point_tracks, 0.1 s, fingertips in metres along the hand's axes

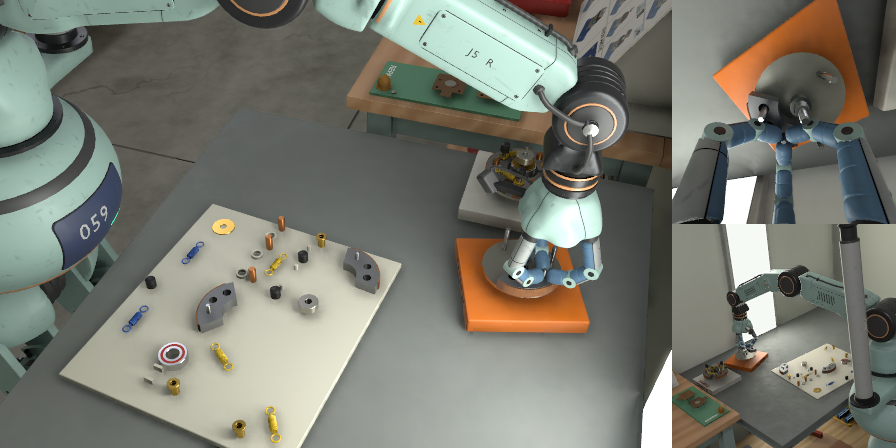R 256 66 915, 0 74 67, 88 -32 35, 7, tips 0 -12 132, 10 5 132, -10 5 132. Base. Camera 717, 0 -74 -67
0: (561.9, 202.2, 0.835)
1: (533.8, 279.7, 0.910)
2: (550.6, 272.3, 0.920)
3 thumb: (0.000, -0.012, 0.132)
4 index: (0.010, 0.005, 0.132)
5 middle: (-0.010, 0.005, 0.132)
base: (0.000, 0.000, 0.000)

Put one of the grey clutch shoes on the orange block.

0: (561.9, 202.1, 0.834)
1: (532.1, 280.4, 0.909)
2: (552.3, 271.5, 0.921)
3 thumb: (0.000, -0.014, 0.132)
4 index: (0.011, 0.006, 0.132)
5 middle: (-0.011, 0.006, 0.132)
